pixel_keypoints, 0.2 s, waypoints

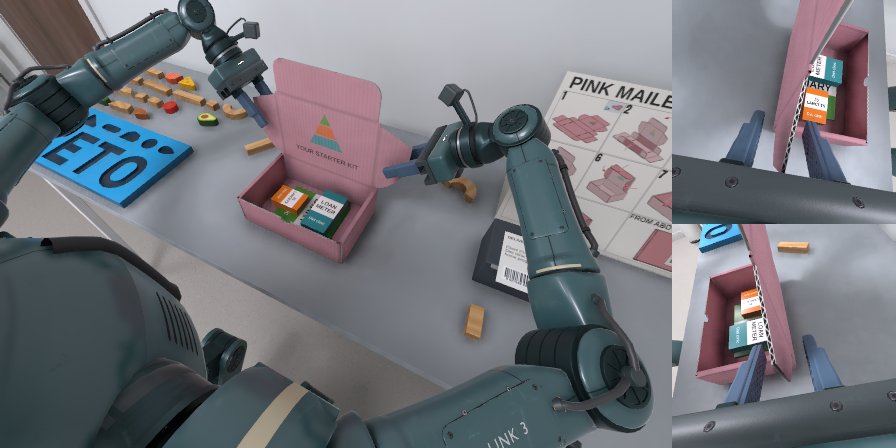R 113 -112 573, -69 6 72, 50 -67 54, 40. L -143 -233 651, 55 73 40, -49 67 -55, 42. Base. Camera 1303, -1 -61 -80

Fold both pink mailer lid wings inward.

R620388499556415519560406481 L394258501430340518435333484 B500500500
